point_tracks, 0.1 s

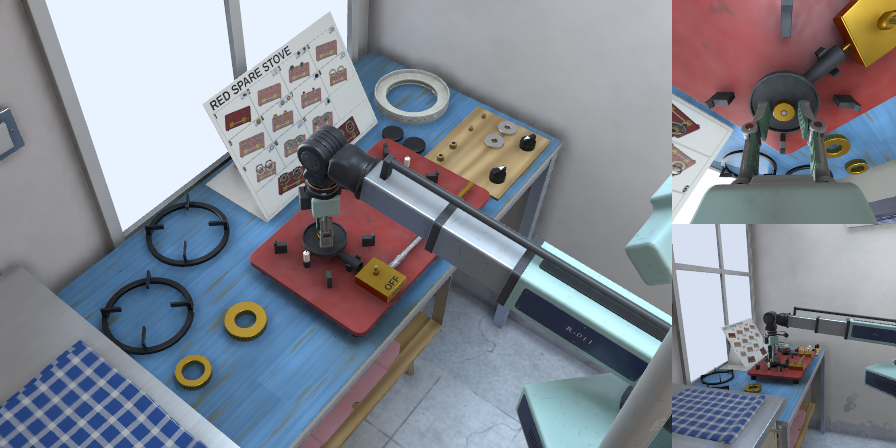R -23 17 1506, 0 66 75, 17 74 -65, 36. Base. Camera 1241, 0 -66 -75
0: (322.6, 190.5, 1.415)
1: (321.3, 221.0, 1.524)
2: (325.7, 241.9, 1.488)
base: (0.000, 0.000, 0.000)

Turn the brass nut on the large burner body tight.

0: (322.6, 190.5, 1.415)
1: (319.8, 221.3, 1.524)
2: (327.3, 241.6, 1.488)
